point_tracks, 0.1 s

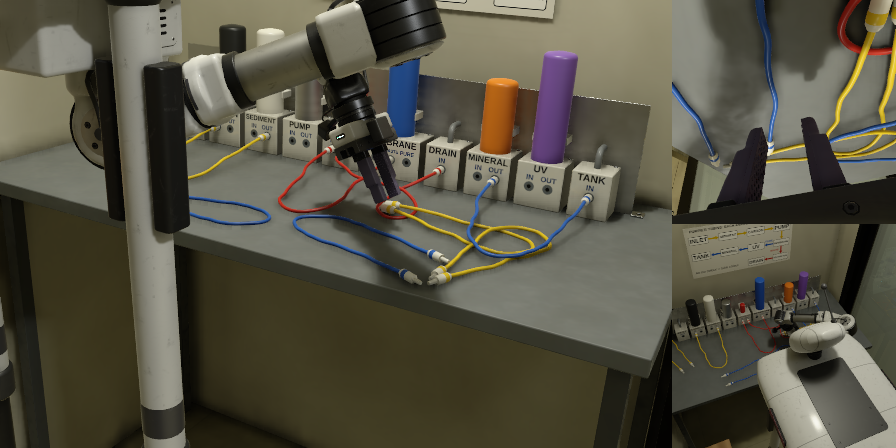R 80 -51 1277, 37 93 4, 59 -27 76, 30. Base. Camera 479, 4 -93 -36
0: (357.2, 121.3, 1.272)
1: (376.3, 194.9, 1.258)
2: (393.3, 187.4, 1.296)
base: (0.000, 0.000, 0.000)

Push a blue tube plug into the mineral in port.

0: (385.0, 129.0, 1.235)
1: (399.2, 205.7, 1.216)
2: (420.3, 198.9, 1.249)
